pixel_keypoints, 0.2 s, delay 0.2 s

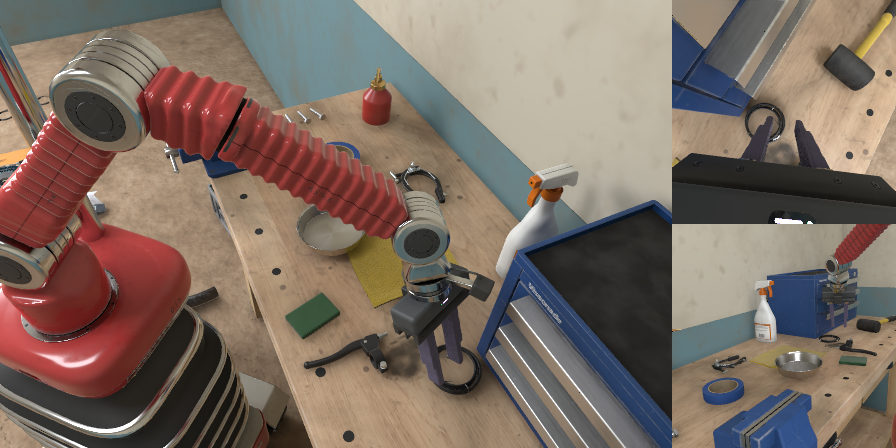R 176 227 810, 25 82 52, -71 52 -48, 41. Camera 825, 0 -68 -74

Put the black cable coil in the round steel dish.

R592640535
